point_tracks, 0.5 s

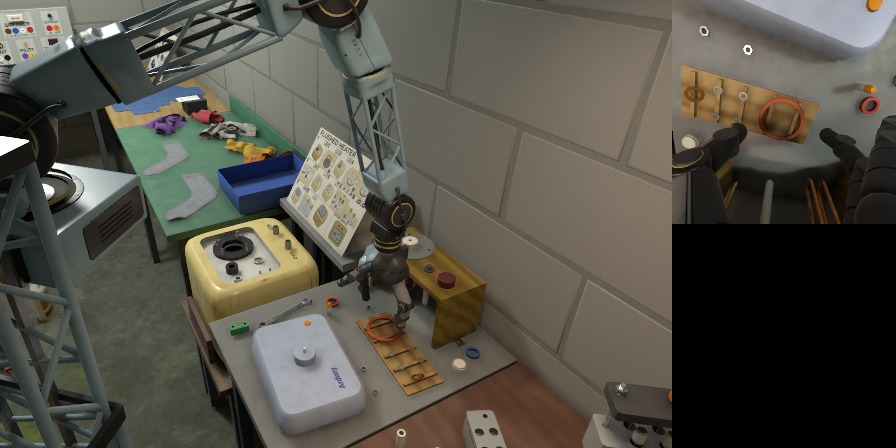R 113 200 1192, -1 85 52, -61 -42 68, 99, tips 0 -63 176, 30 123 158, 0 60 178, -30 123 158. Camera 878, 0 -85 -52
0: (384.6, 265.4, 1.129)
1: (398.7, 319.2, 1.151)
2: (365.5, 293.0, 1.232)
3: (0.000, -0.063, 0.176)
4: (0.030, 0.123, 0.158)
5: (0.000, 0.060, 0.178)
6: (-0.030, 0.123, 0.158)

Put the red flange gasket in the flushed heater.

0: (387.2, 274.1, 1.140)
1: (400.7, 327.6, 1.160)
2: (369.3, 300.4, 1.243)
3: (0.000, -0.063, 0.177)
4: (0.030, 0.125, 0.157)
6: (-0.030, 0.125, 0.157)
